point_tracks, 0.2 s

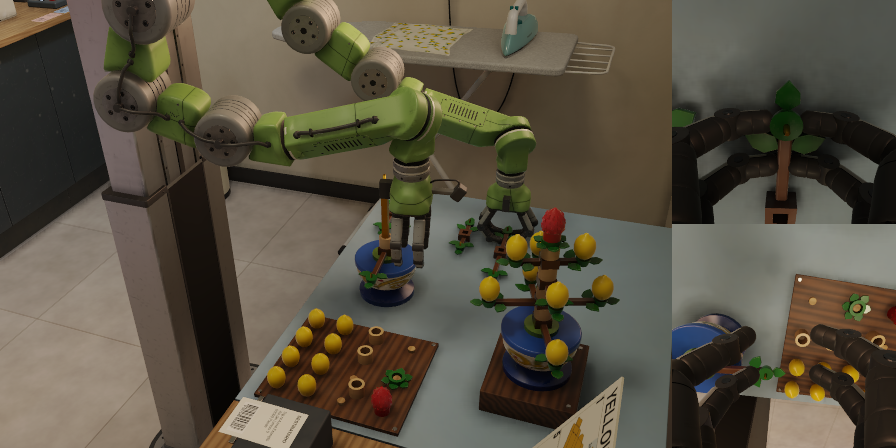R 131 46 1270, 5 85 52, -23 52 -83, 42, tips 18 -29 147, 18 29 147, -18 29 147, -18 -29 146. L 378 38 1631, 6 85 52, 94 12 -31, 15, tips 18 17 129, 18 -15 129, -18 -11 129, -18 11 129. Base. Camera 899, -5 -85 -52
0: (410.5, 188.9, 1.207)
1: (412.7, 240.0, 1.295)
2: (407.7, 259.4, 1.244)
3: (0.018, -0.029, 0.147)
4: (0.018, 0.029, 0.147)
5: (-0.018, 0.029, 0.147)
6: (-0.018, -0.029, 0.146)
10: (508.0, 193.2, 1.569)
11: (512.5, 241.2, 1.626)
12: (496.4, 239.1, 1.636)
13: (0.018, 0.017, 0.129)
14: (0.018, -0.015, 0.129)
15: (-0.018, -0.011, 0.129)
16: (-0.018, 0.011, 0.129)
base: (0.000, 0.000, 0.000)

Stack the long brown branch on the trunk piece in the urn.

0: (410.4, 188.9, 1.207)
1: (412.7, 240.0, 1.295)
2: (407.7, 259.4, 1.244)
5: (-0.018, 0.030, 0.147)
10: (507.8, 193.5, 1.569)
11: (508.9, 241.0, 1.628)
12: (499.6, 239.8, 1.635)
13: (0.018, 0.005, 0.123)
14: (0.018, 0.004, 0.118)
15: (-0.018, 0.005, 0.119)
16: (-0.018, -0.005, 0.119)
